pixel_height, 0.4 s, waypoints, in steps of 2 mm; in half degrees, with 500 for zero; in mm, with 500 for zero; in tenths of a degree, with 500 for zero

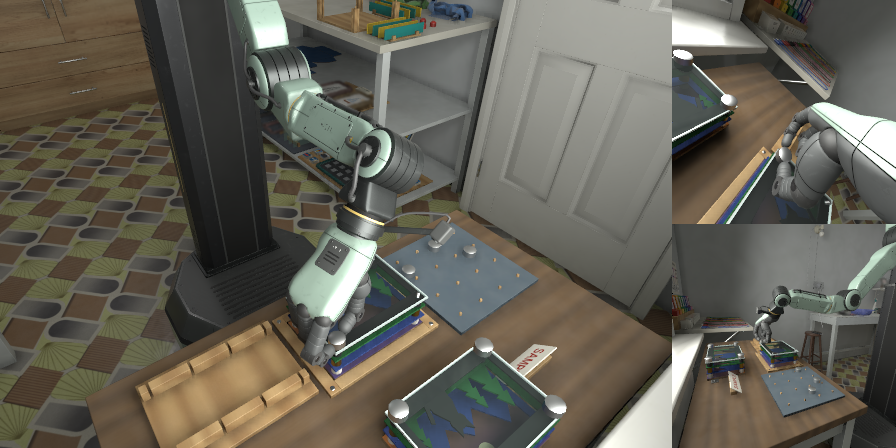R 1 513 393, 0 100 0, -67 0 -74, 13, tips 19 34 128, 29 79 130, 8 53 84, -13 51 74. Base. Camera 1304, 0 61 79, 100 -1 0

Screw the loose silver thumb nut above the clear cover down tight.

R333341395500500500489t492508500i507490499m500500499r500500499 B501500500
